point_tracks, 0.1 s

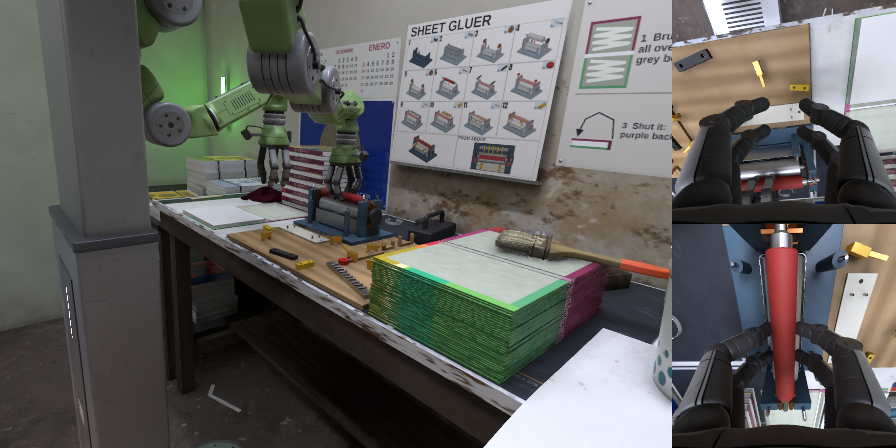R 22 -86 1216, -4 97 24, -75 13 -65, 21, tips 18 -18 146, 18 18 146, -18 18 146, -18 -19 146. L -173 -122 1131, -5 97 25, -51 -24 82, 32, tips 18 24 147, 18 -24 147, -18 -24 147, -18 24 146. Base. Camera 1185, 5 -97 -25
0: (344.3, 153.5, 1.187)
1: (347.4, 193.6, 1.229)
2: (337.3, 194.8, 1.203)
3: (0.018, -0.018, 0.146)
4: (0.018, 0.018, 0.146)
5: (-0.018, 0.018, 0.146)
6: (-0.018, -0.019, 0.146)
10: (273.1, 135.0, 1.101)
11: (268.9, 177.7, 1.152)
12: (276.2, 180.6, 1.109)
13: (0.018, 0.024, 0.147)
14: (0.018, -0.024, 0.147)
15: (-0.018, -0.024, 0.147)
16: (-0.018, 0.024, 0.146)
base: (0.000, 0.000, 0.000)

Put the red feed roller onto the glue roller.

0: (344.2, 153.2, 1.187)
1: (347.3, 193.4, 1.229)
2: (337.2, 194.5, 1.203)
3: (0.018, -0.019, 0.146)
4: (0.018, 0.020, 0.146)
5: (-0.018, 0.019, 0.146)
6: (-0.018, -0.020, 0.146)
10: (273.0, 135.0, 1.101)
11: (268.9, 177.8, 1.152)
12: (276.1, 180.6, 1.110)
16: (-0.018, 0.025, 0.147)
